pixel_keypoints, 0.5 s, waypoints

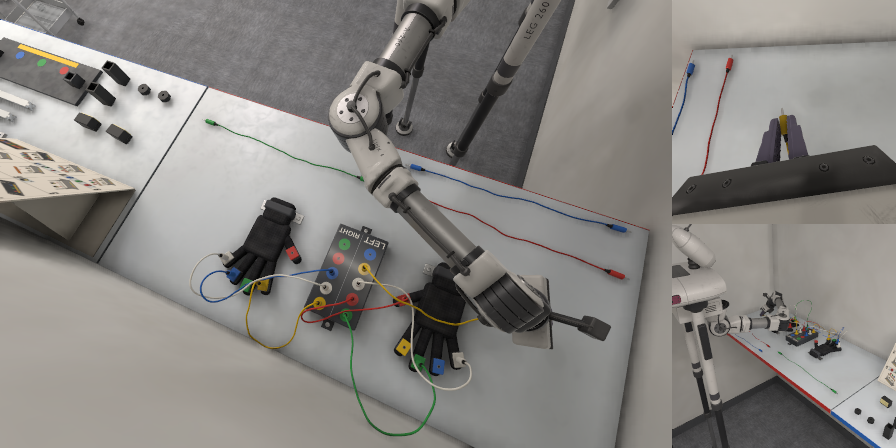R 387 171 561, 69 29 67, -13 95 -28, 11. Base. Camera 1534, -7 -29 -95

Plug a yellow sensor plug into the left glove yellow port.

R668685168646656294651676296
